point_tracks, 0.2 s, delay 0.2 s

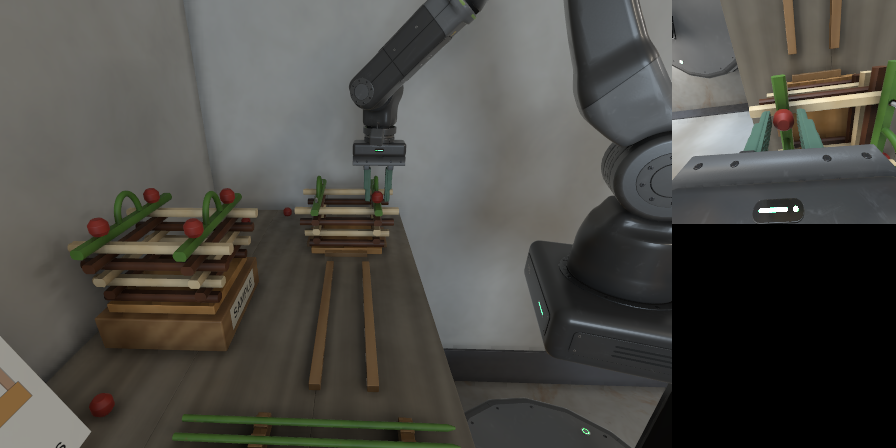R 94 -65 773, 1 92 40, -100 -2 9, 32. Base. Camera 397, -1 -92 -40
0: (378.2, 140.7, 0.725)
1: (387.8, 194.4, 0.770)
2: (364.8, 194.1, 0.775)
base: (0.000, 0.000, 0.000)

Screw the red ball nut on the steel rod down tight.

0: (378.4, 140.9, 0.724)
1: (382.0, 192.9, 0.781)
2: (370.7, 195.9, 0.764)
